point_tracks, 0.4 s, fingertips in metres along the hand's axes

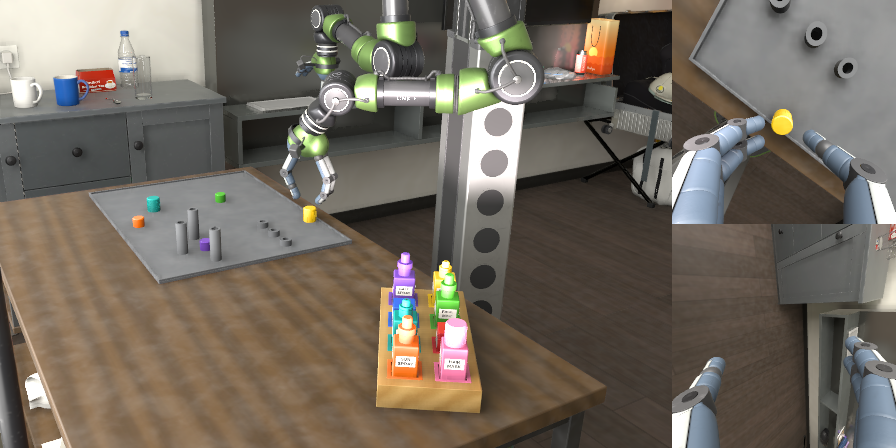R -73 -396 2181, -34 52 78, -39 -84 39, 126, tips 0 -75 146, 12 74 147, -12 74 147. L -59 -64 1573, 0 94 35, -91 -14 38, 41, tips 0 29 145, 12 -29 147, -12 -28 147. Base. Camera 574, 2 -93 -36
0: (323.8, 62.2, 2.087)
1: (319.8, 109.1, 2.152)
2: (301.4, 71.5, 2.209)
3 thumb: (0.000, -0.075, 0.146)
4 index: (0.012, 0.074, 0.147)
5 middle: (-0.012, 0.074, 0.147)
10: (306.9, 138.5, 1.531)
11: (295.0, 191.3, 1.585)
12: (320.5, 194.9, 1.562)
13 thumb: (0.000, 0.029, 0.145)
14 index: (0.012, -0.029, 0.147)
15 middle: (-0.012, -0.028, 0.147)
base: (0.000, 0.000, 0.000)

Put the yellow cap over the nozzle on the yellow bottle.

0: (323.8, 62.2, 2.087)
1: (319.8, 109.2, 2.152)
2: (301.4, 71.5, 2.209)
10: (306.9, 140.0, 1.532)
11: (295.0, 192.8, 1.585)
12: (320.5, 196.4, 1.562)
14 index: (0.012, -0.028, 0.147)
